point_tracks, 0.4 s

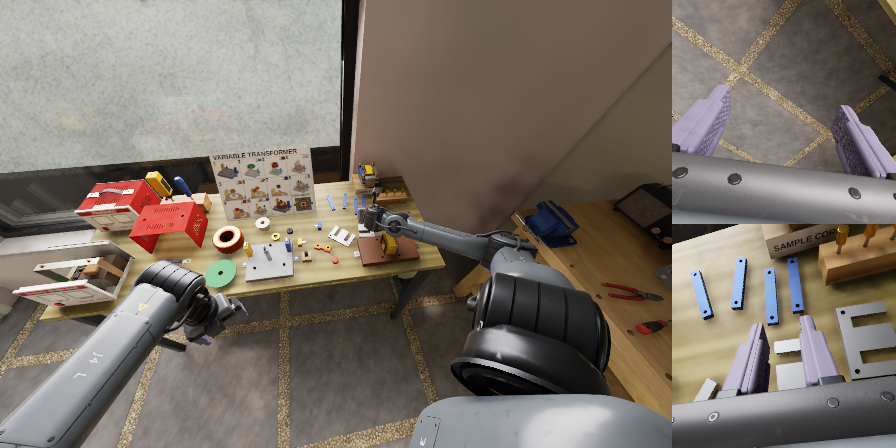R 126 -61 950, -3 -22 97, 100 -3 2, 30. L -296 273 600, 0 61 80, 78 -50 38, 94. Base. Head -58 52. Camera 1671, 0 -62 -79
0: (369.7, 213.9, 0.834)
1: (358.8, 208.8, 0.950)
2: (370.6, 208.5, 0.951)
10: (203.7, 311.6, 0.505)
11: (244.4, 310.9, 0.622)
12: (203.3, 339.5, 0.579)
base: (0.000, 0.000, 0.000)
head: (-1.014, 0.907)

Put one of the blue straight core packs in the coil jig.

0: (360.1, 212.0, 0.901)
1: (351.8, 205.9, 1.017)
2: (362.9, 206.0, 1.016)
10: (203.7, 311.7, 0.505)
11: (244.4, 310.9, 0.622)
12: (203.3, 339.6, 0.579)
